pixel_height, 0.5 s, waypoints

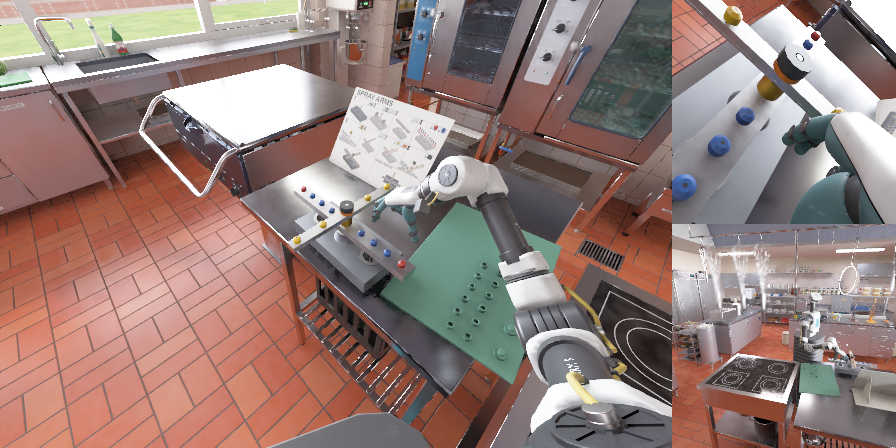R 150 499 509, 0 100 0, -75 0 67, 96, tips 15 -12 123, 24 106 124, 6 106 125, -10 40 66, -22 39 59. Base. Head -17 44. Camera 622, 0 69 72, 100 0 0

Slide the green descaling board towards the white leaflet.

R395226123500500499500t500500501i500500501m500500500r500500500l500500500 B452472411 E500500
